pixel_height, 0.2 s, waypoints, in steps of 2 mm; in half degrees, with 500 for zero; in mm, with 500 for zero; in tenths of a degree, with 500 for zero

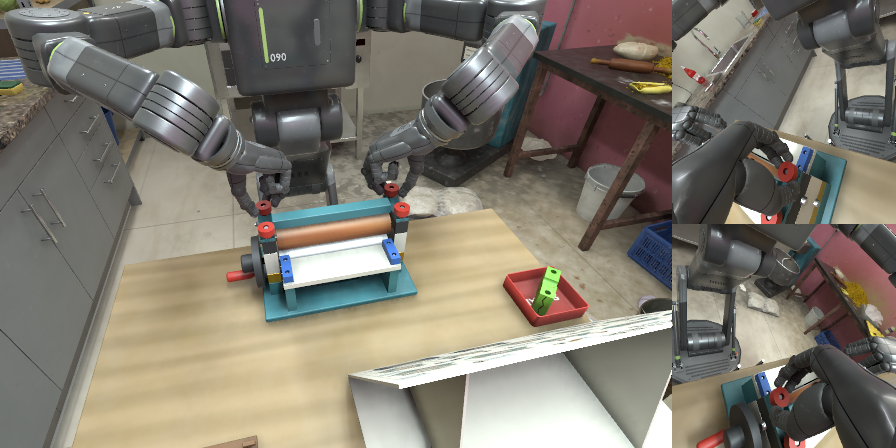R -126 367 488, 1 100 0, 59 0 81, 22, tips 14 30 124, 24 66 125, 6 67 125, -10 40 58, -22 41 53. L 93 371 535, 1 100 0, 89 -1 -46, 22, tips 16 -30 124, 24 -67 125, 6 -67 125, -9 -41 58, -22 -40 53. Base. Camera 1429, -1 64 76, 100 1 0

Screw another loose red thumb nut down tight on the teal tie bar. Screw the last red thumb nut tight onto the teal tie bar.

R261203530500450500499t500500500i499498500m501500499r500501499l501500499 L392186530499449501499t500499500m500501500r500499499l501499499 B500500500
